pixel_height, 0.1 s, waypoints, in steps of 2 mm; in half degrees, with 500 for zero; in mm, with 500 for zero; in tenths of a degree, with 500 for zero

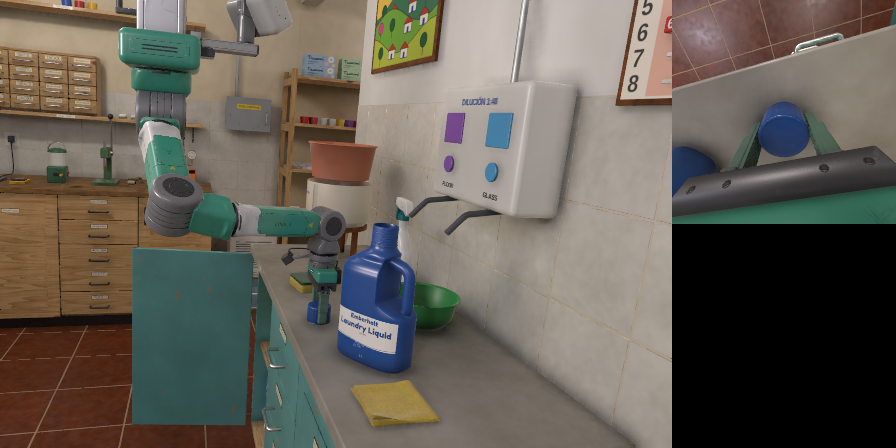R -6 452 1147, 0 100 0, -25 0 97, 57. Base. Camera 1311, 2 20 98, 100 -8 0

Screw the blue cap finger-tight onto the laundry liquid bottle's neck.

R318312430500500500490 B500500500
